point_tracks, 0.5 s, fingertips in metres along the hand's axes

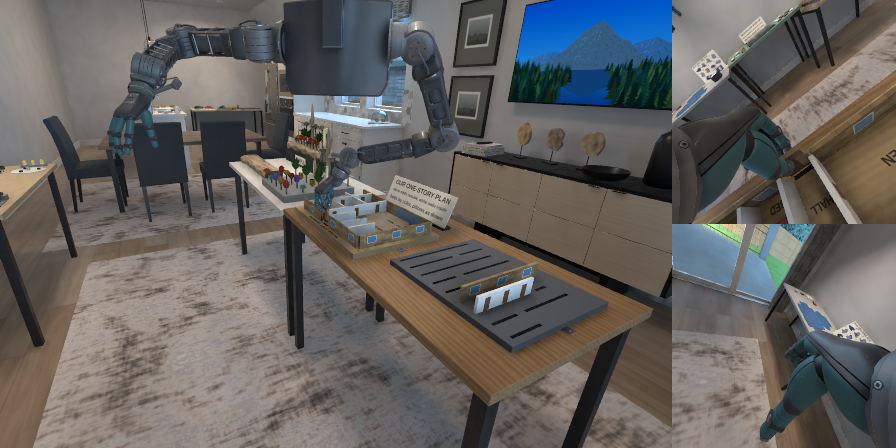R -525 -207 926, -2 93 37, -17 36 -92, 96, tips 15 -12 123, 21 106 124, 4 106 125, -13 107 122. L -45 -63 1383, 2 92 38, 92 -16 36, 3, tips 16 -37 125, 24 -55 125, 7 -54 126, -11 -43 55. Base. Camera 1366, 2 -93 -37
0: (130.8, 98.5, 0.882)
1: (153.8, 142.7, 0.979)
2: (124.0, 149.5, 0.873)
3 thumb: (0.015, -0.012, 0.123)
4 index: (0.021, 0.106, 0.124)
5 middle: (0.004, 0.106, 0.125)
6 ring: (-0.013, 0.107, 0.122)
10: (322.9, 178.3, 1.337)
11: (326.5, 207.0, 1.387)
12: (321.1, 207.9, 1.379)
13 thumb: (0.016, -0.037, 0.125)
14 index: (0.024, -0.055, 0.125)
15 middle: (0.007, -0.054, 0.126)
16 ring: (-0.011, -0.043, 0.055)
base: (0.000, 0.000, 0.000)

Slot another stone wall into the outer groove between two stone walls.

0: (130.7, 98.5, 0.882)
1: (153.7, 142.7, 0.980)
2: (124.0, 149.4, 0.873)
10: (322.9, 180.9, 1.341)
11: (326.1, 209.4, 1.390)
12: (321.5, 210.2, 1.383)
13 thumb: (0.016, -0.050, 0.120)
14 index: (0.023, -0.049, 0.123)
15 middle: (0.006, -0.047, 0.122)
16 ring: (-0.010, -0.042, 0.056)
